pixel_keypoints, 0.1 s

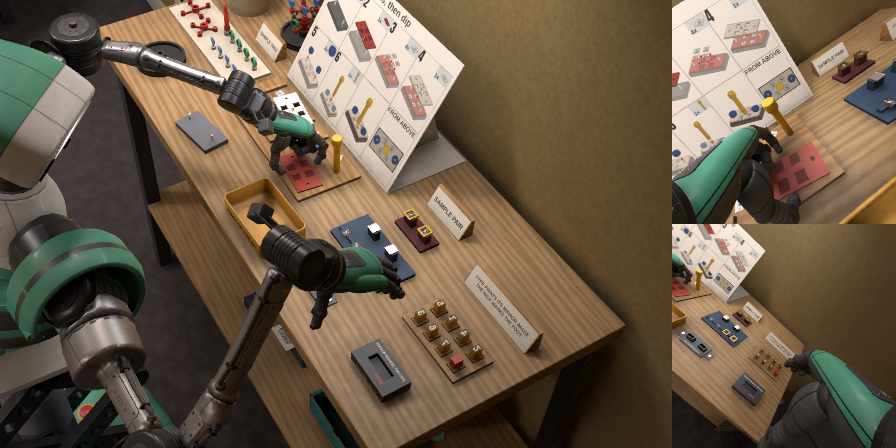R 19 111 1282, -1 67 75, 79 -45 41, 96, tips 15 -12 123, 21 106 124, 4 106 125, -13 107 122, -28 104 102. L -72 -115 1805, 5 78 63, -92 29 -28, 41, tips 15 -9 117, 15 -85 118, 6 -44 74, -10 -40 66, -22 -40 60. Base. Camera 1292, 1 -67 -75

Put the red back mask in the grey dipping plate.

R515533500 L458342503t500500500i500500500m500500499r500499500l500500500 B500500500
